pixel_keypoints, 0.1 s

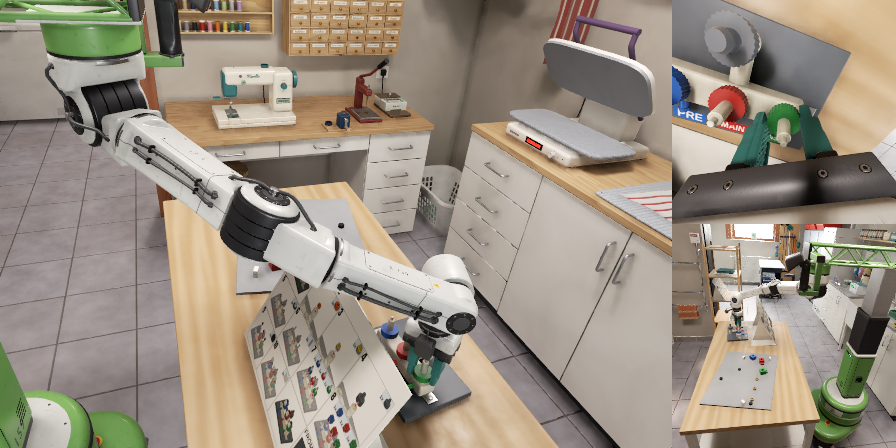R 171 286 897, -7 84 53, 82 35 -45, 37. Base. Camera 769, 7 -84 -53

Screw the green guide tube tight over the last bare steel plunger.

R597651501580704506594731495 B500500500
